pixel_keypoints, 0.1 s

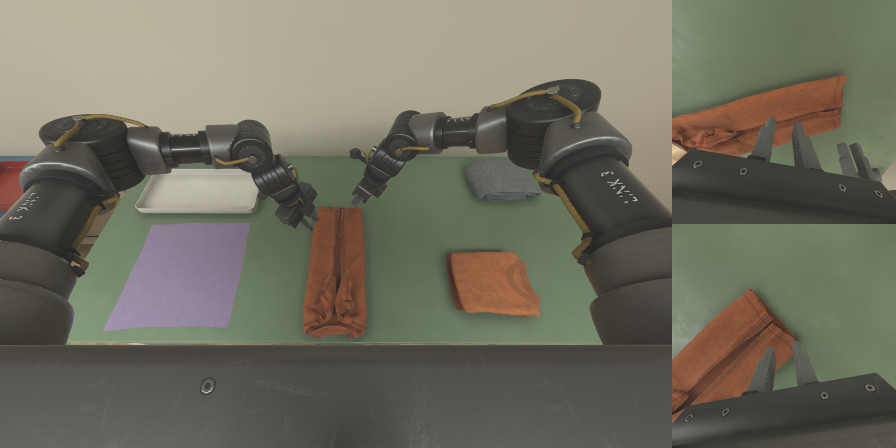R 70 -81 776, -29 39 88, 53 -70 48, 24. L -70 -4 700, 32 49 81, 49 -82 31, 24. Base. Head 0 57. Camera 695, 0 -54 -84

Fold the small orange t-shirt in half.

R537429507518468502523454504 L459448540480476535474494531 B500500500 E499500
